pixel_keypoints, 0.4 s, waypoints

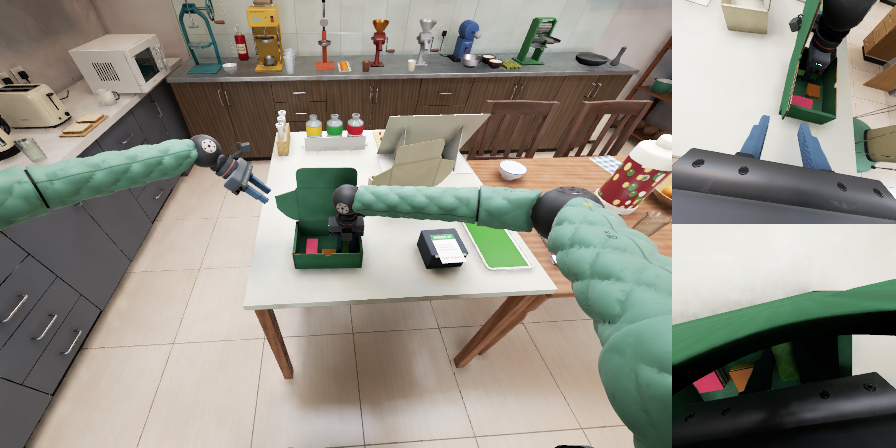R 33 75 943, 0 70 71, 100 -2 2, 29. L -223 -93 862, 68 52 52, 4 68 -73, 40. Base. Head -2 45. Camera 744, 0 -70 -71

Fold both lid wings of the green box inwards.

R514460416502503423521503426 L396420500427464500430446500 B500500500 E499500
